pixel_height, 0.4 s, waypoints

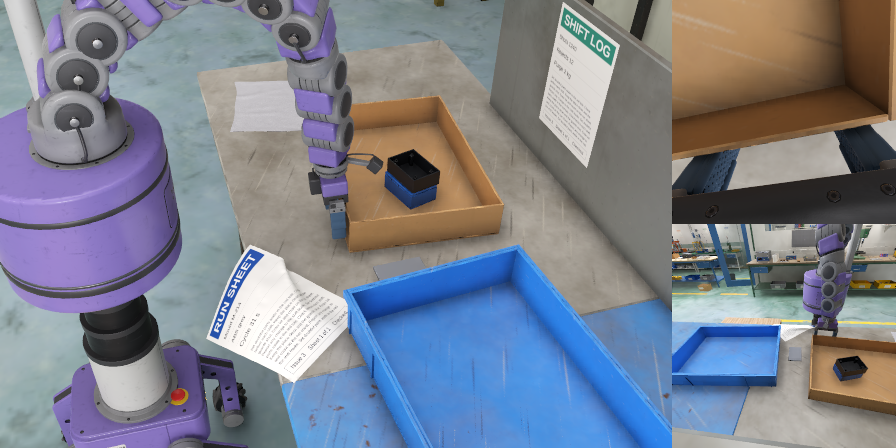R -6 938 1147, 6 100 1, 15 0 -99, 88. Base. Camera 978, 0 64 77, 100 1 0

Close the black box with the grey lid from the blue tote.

R330217043500498500500 B500500500
